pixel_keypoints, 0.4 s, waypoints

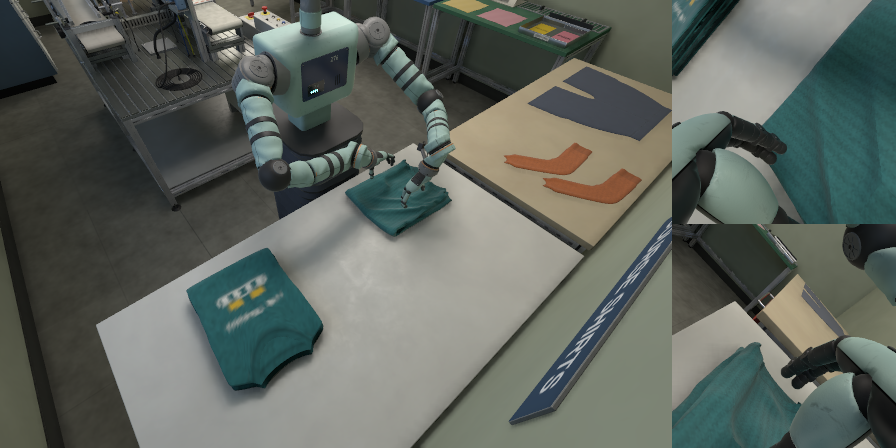R 167 -203 1215, 22 48 85, 77 -62 15, 76, tips 13 -5 104, 18 84 105, 3 84 105. L 268 -96 1131, 21 47 86, 77 -62 15, 77, tips 13 5 104, 18 -84 105, 4 -84 105. Base. Camera 928, 0 -62 -78

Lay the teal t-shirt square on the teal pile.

R520401486520440494536417485t500501500i500498500m500498500 L558449477573461475555487485t500494501i500504501m500502500
